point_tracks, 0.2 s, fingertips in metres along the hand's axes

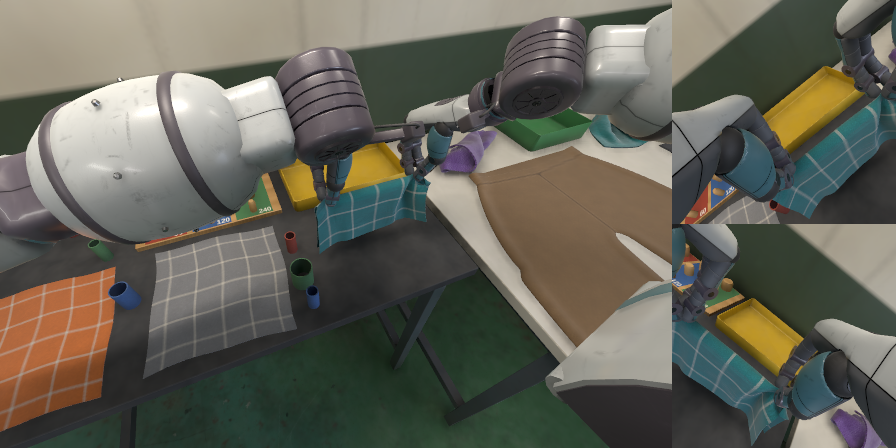R 160 -105 572, -2 65 76, -52 -65 55, 0, tips 23 53 152, 29 72 153, 6 61 152. L -10 -58 532, 1 65 76, 19 75 -64, 0, tips 20 -46 153, 29 -57 153, 5 -60 153. Head -32 49. Camera 531, 0 -66 -75
0: (433.9, 111.9, 0.481)
1: (420.6, 172.4, 0.567)
2: (413.7, 166.7, 0.578)
3 thumb: (0.023, 0.053, 0.152)
4 index: (0.029, 0.072, 0.153)
5 middle: (0.006, 0.061, 0.152)
10: (327.7, 133.1, 0.440)
11: (330.7, 195.1, 0.526)
12: (328.7, 187.6, 0.538)
13 thumb: (0.020, -0.046, 0.153)
14 index: (0.029, -0.057, 0.153)
15 middle: (0.005, -0.060, 0.153)
head: (-0.550, 0.850)

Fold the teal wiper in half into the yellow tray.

0: (434.0, 97.2, 0.477)
1: (419.0, 159.1, 0.566)
2: (412.2, 153.3, 0.576)
3 thumb: (0.025, 0.079, 0.140)
4 index: (0.029, 0.056, 0.147)
5 middle: (0.007, 0.055, 0.150)
10: (326.2, 118.1, 0.437)
11: (328.9, 181.6, 0.525)
12: (327.0, 174.1, 0.537)
13 thumb: (0.025, -0.075, 0.141)
14 index: (0.029, -0.040, 0.145)
15 middle: (0.006, -0.053, 0.149)
